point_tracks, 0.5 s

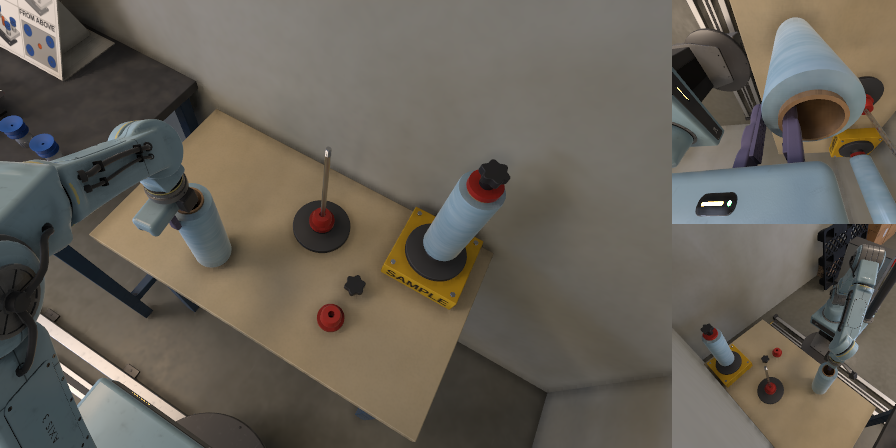R -293 -19 747, -7 47 88, 40 -80 45, 19. Camera 1648, 7 -46 -88
0: (161.5, 177.0, 0.641)
1: (175.9, 220.9, 0.738)
2: (187.6, 205.1, 0.755)

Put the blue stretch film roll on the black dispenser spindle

0: (153.9, 164.2, 0.609)
1: (173.2, 207.7, 0.710)
2: (179.5, 199.2, 0.719)
